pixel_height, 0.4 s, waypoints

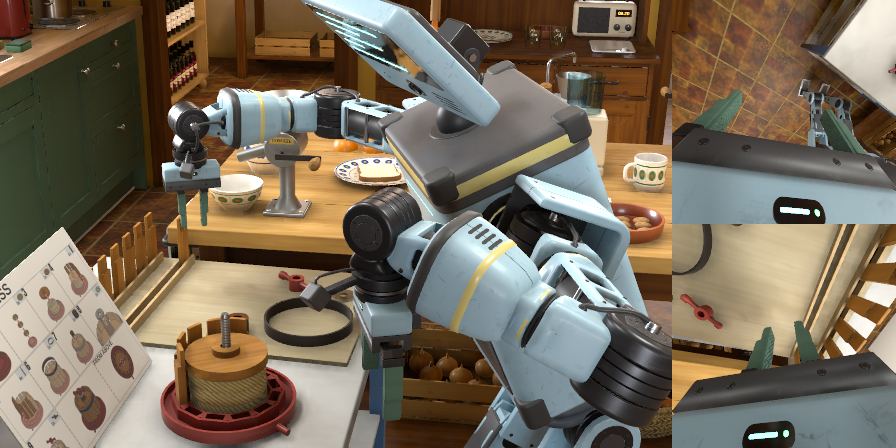R -294 761 1965, 0 100 -1, -96 -1 -28, 30. L 52 634 1088, 0 100 0, -17 0 98, 110. Base. Camera 944, 0 37 93, 100 0 0

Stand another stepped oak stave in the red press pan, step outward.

R178196179501554500500 L380383310 B500500500
